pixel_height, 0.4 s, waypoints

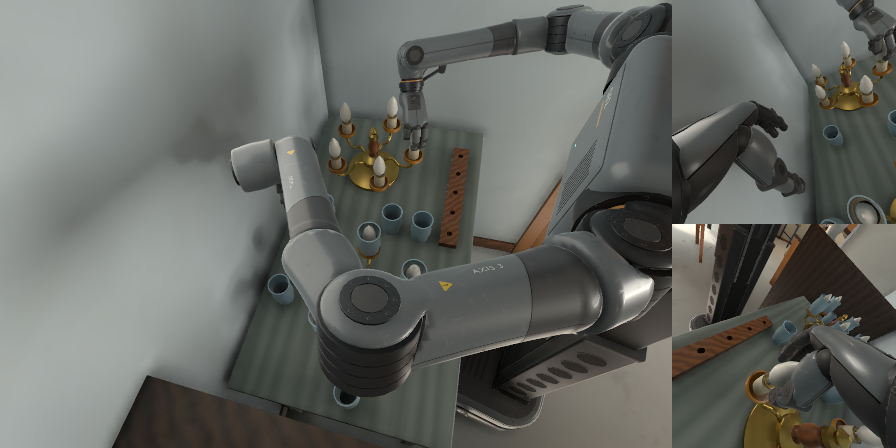R 161 837 783, -1 100 1, 5 1 -100, 43, tips 16 17 123, 26 76 125, 6 77 125, -13 40 67. L -169 655 496, 0 100 0, 19 0 -98, 76, tips 16 0 124, 28 -93 125, 6 -93 125, -13 -40 67. Base. Camera 1018, -7 86 51, 100 8 0

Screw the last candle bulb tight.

R414137182501406499499t500500500i500500500r500500500 L283184363500500500499t500500500i500500500m500501500r500500500 B500500500
